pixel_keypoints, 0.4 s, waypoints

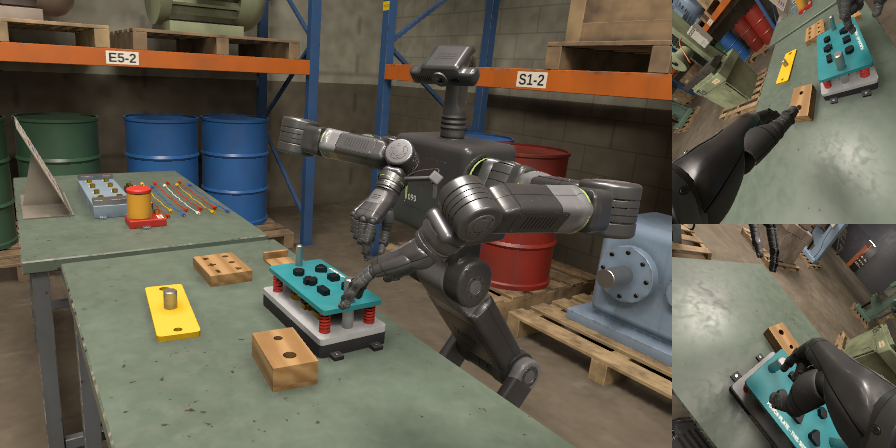R 84 61 1216, -5 96 27, -65 18 -74, 22, tips 15 21 125, 16 73 126, 6 43 76, -10 40 66, -21 39 60. L 94 142 889, -5 96 27, 86 18 -48, 23, tips 69 -88 86, 31 -122 114, 6 -130 121, -20 -123 115, -44 -104 100. Base. Camera 589, 5 -96 -27

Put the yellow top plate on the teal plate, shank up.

R541461500551532523520548477t500466498i508532498m501559549r500500500l500500500 L563525501568635501546626499t500500500i500500501r500501500l500500500 B500500500
